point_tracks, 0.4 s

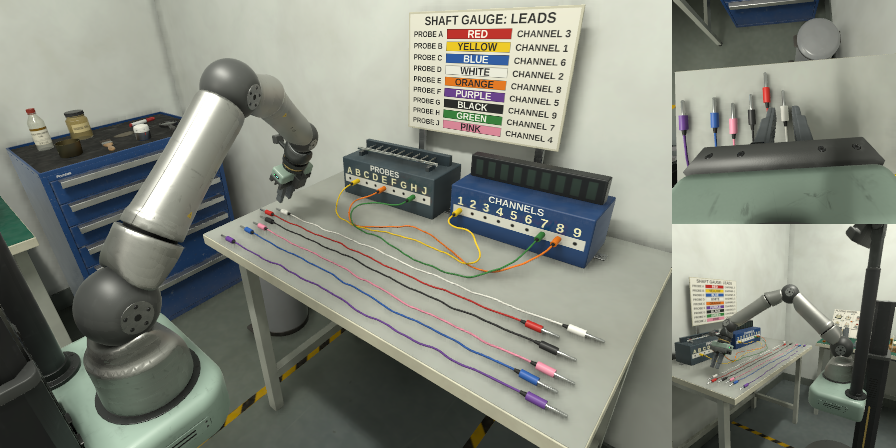R -149 -81 1220, -30 62 73, 69 -39 61, 22. Base. Camera 557, -7 -88 -47
0: (292.8, 165.2, 1.132)
1: (277.8, 197.6, 1.207)
2: (289.0, 192.4, 1.232)
base: (0.000, 0.000, 0.000)

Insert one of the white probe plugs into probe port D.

0: (293.3, 169.5, 1.138)
1: (278.4, 201.5, 1.212)
2: (289.5, 196.3, 1.238)
